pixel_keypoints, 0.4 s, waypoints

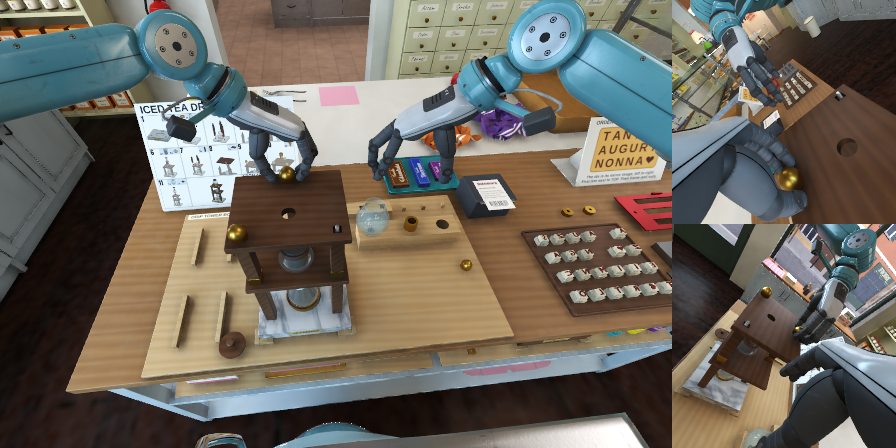R 118 -81 472, -1 63 77, -99 -13 10, 90, tips 15 -7 124, 23 96 127, 7 100 125. L -83 -85 495, 0 62 78, -97 18 -14, 30, tips 15 -24 124, 23 -69 125, 6 -69 125. Base. Camera 1438, 0 -63 -78

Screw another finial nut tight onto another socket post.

R591316500609429500537417501t500501500i501504498m500500500 L438322496438436479461411515t500501500i500498500m500499500
